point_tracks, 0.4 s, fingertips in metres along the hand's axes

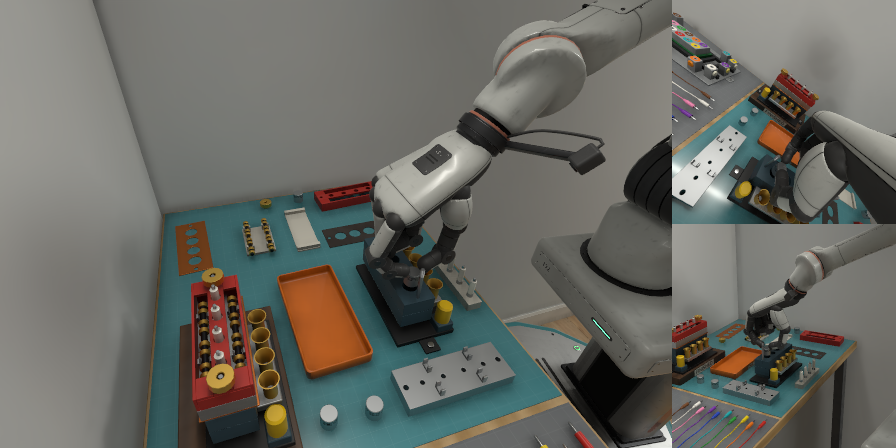R 104 68 531, -1 81 59, -95 17 -26, 4, tips 25 47 155, 26 82 157, 9 64 90, -15 61 80, -31 59 73. Base. Camera 462, 1 -81 -59
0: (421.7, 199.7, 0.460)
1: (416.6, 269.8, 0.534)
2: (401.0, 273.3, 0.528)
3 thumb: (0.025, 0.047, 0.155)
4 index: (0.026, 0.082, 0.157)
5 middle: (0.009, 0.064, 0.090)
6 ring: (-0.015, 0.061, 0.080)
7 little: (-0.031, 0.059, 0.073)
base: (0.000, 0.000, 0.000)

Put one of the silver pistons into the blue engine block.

0: (420.2, 205.5, 0.466)
1: (414.1, 274.3, 0.540)
2: (401.5, 277.2, 0.535)
3 thumb: (0.025, 0.052, 0.153)
4 index: (0.026, 0.077, 0.154)
